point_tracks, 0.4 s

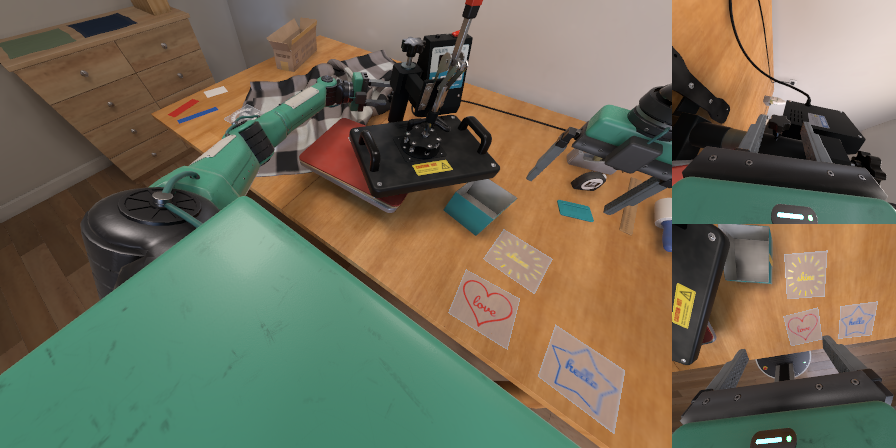R 408 -61 386, 0 54 84, 78 53 -34, 110. L 173 -462 795, 99 -6 15, 10 -55 -83, 52. Camera 631, 0 -54 -84
0: (654.9, 124.4, 0.285)
1: (530.8, 170.8, 0.408)
2: (616.8, 206.7, 0.364)
10: (350.6, 91.5, 0.776)
11: (386.6, 81.8, 0.765)
12: (380.9, 102.7, 0.824)

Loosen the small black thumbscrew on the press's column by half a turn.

0: (655.7, 124.6, 0.285)
1: (531.2, 170.8, 0.408)
2: (617.2, 206.8, 0.364)
10: (357.9, 101.3, 0.804)
11: (391.7, 88.6, 0.782)
12: (390.4, 101.1, 0.820)
